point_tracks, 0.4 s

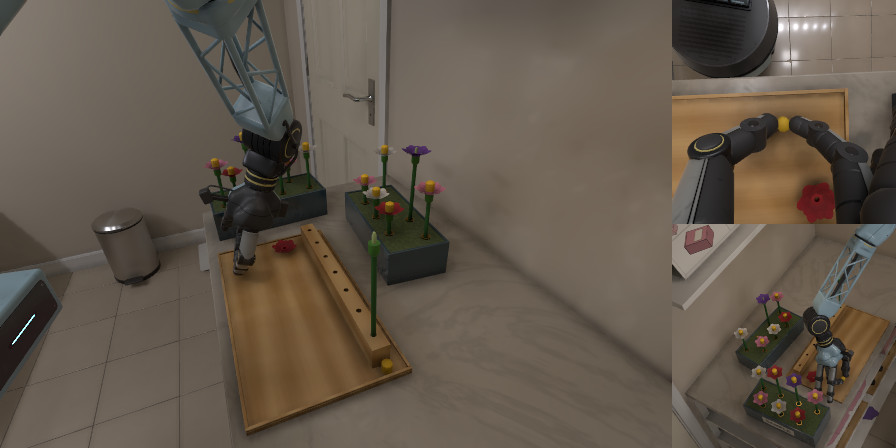R -203 76 755, -32 85 42, -26 -50 82, 11, tips 0 -19 175, 30 119 162, 0 16 177, -30 119 162. Camera 479, -5 -86 -51
0: (251.6, 209.8, 0.705)
1: (238.9, 263.6, 0.742)
2: (238.3, 254.9, 0.768)
3: (0.000, -0.019, 0.175)
4: (0.030, 0.119, 0.162)
5: (0.000, 0.016, 0.177)
6: (-0.030, 0.119, 0.162)

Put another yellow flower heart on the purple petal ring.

0: (266.5, 189.3, 0.682)
1: (250.8, 243.6, 0.724)
2: (250.6, 238.2, 0.740)
3: (0.000, -0.015, 0.175)
4: (0.030, 0.106, 0.170)
5: (0.000, 0.010, 0.175)
6: (-0.030, 0.108, 0.170)
